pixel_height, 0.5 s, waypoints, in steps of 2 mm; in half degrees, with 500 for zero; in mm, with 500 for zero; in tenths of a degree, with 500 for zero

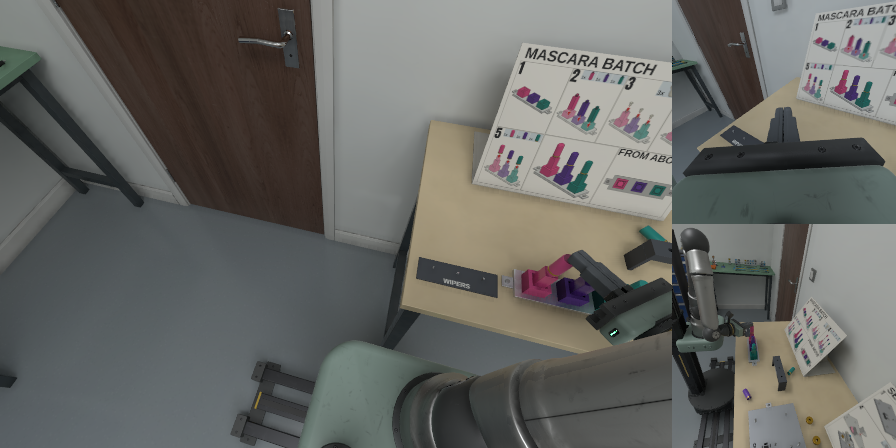R 392 463 223, -35 18 92, 93 1 36, 0. Base. Camera 1458, 0 85 53, 100 0 0

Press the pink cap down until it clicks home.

R576261494500500500501 B500500500
